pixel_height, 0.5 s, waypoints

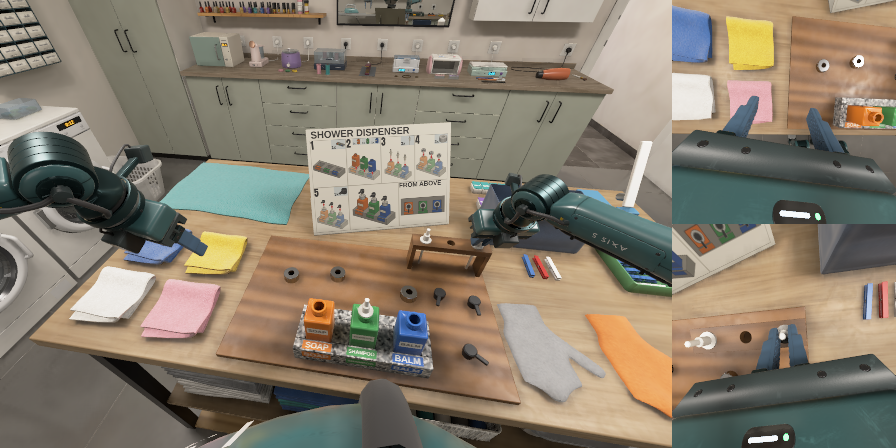R 335 458 460, 2 90 43, 100 0 -3, 13. L -266 342 336, 13 91 39, 95 0 -31, 68. Base. Camera 580, 0 66 75, 100 0 0

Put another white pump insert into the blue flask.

R492211211500500500487
